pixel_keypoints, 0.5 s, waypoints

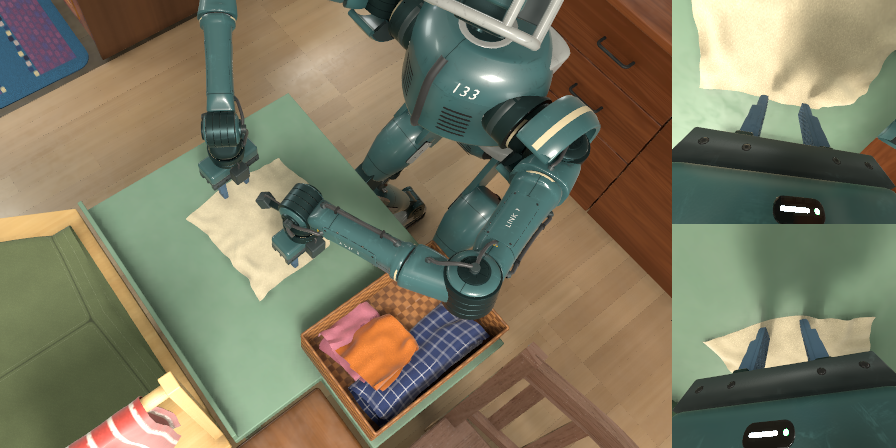R -212 -81 1349, -4 42 91, 74 -59 31, 43. L -62 56 1264, -3 41 91, 75 -60 29, 44. Base. Camera 1212, 4 -42 -91

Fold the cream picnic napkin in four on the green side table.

R391397502385455502411426503 L465507507479529506454558506
